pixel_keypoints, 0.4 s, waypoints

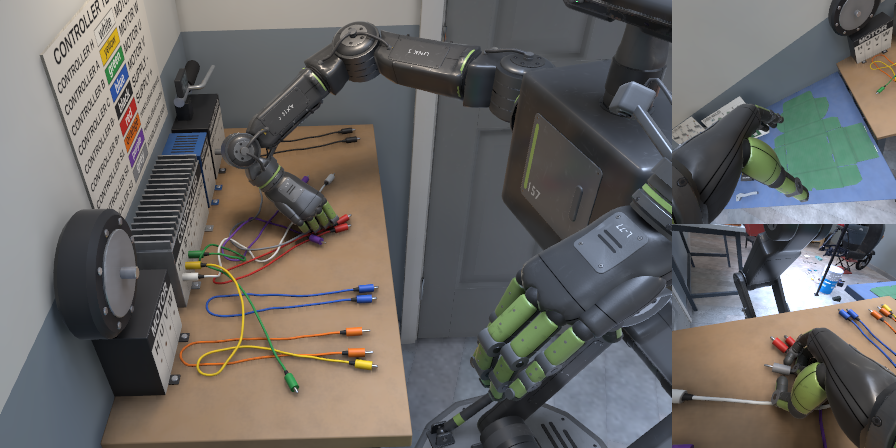R -31 -8 1249, 30 50 81, 75 40 -52, 8, tips 17 30 106, 18 64 108, 6 43 75, -10 40 66, -21 39 59. L 177 101 510, 2 78 63, 96 -18 19, 96, tips 15 12 123, 21 -106 124, 4 -106 125, -13 -107 122, -28 -104 102. Base. Camera 1634, -2 -78 -63

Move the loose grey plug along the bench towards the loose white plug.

R465447500481491498488498502t500505500i500493500m500500500r500500499l499500499 L743515500t500500500m500500500 B500500500
